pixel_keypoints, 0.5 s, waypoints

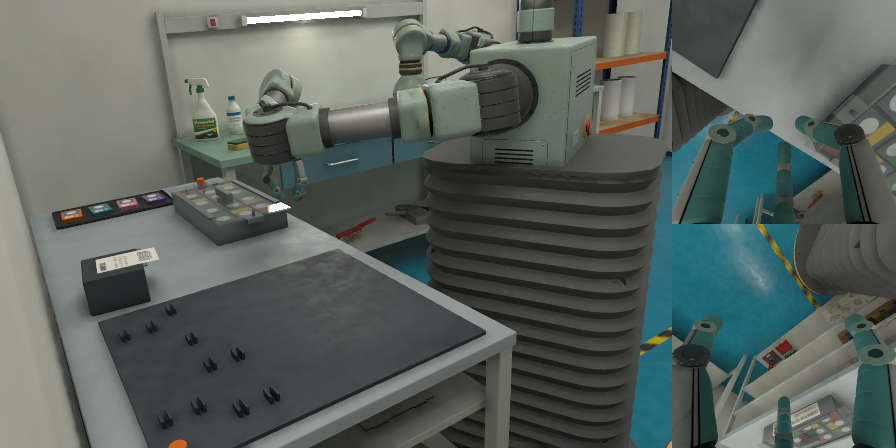R 204 -249 1462, 7 94 34, -62 31 -72, 142, tips 0 -82 147, 71 41 147, -71 41 147. L -105 -71 1276, 8 94 34, -98 12 -12, 31, tips 0 23 147, 20 -12 147, -20 -11 147. Base. Camera 478, -8 -94 -34

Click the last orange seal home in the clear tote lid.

R573293499589353499558369499 L391427344389514349411511350t500499500i500500500m501500500 B500500500
